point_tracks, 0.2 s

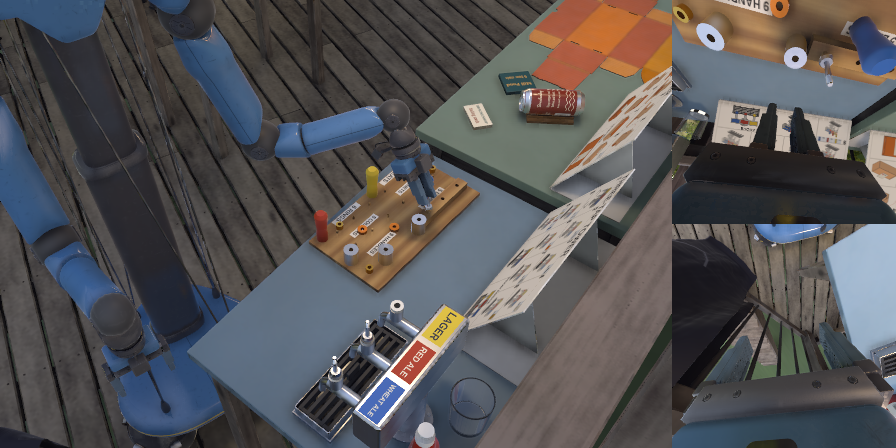R -383 304 1329, 4 65 76, 84 -43 33, 94. L 219 -68 1610, 39 81 44, 66 -58 48, 22. Base. Camera 1341, -4 -65 -76
0: (128.1, 343.5, 1.238)
1: (117.5, 388.8, 1.310)
2: (170.5, 360.0, 1.348)
10: (408.1, 153.1, 1.557)
11: (430.2, 190.3, 1.620)
12: (419.9, 200.1, 1.600)
base: (0.000, 0.000, 0.000)

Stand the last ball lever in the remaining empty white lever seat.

0: (128.1, 343.5, 1.238)
1: (117.4, 388.8, 1.310)
2: (170.5, 360.0, 1.348)
10: (414.8, 145.7, 1.587)
11: (433.9, 182.3, 1.656)
12: (423.8, 191.7, 1.635)
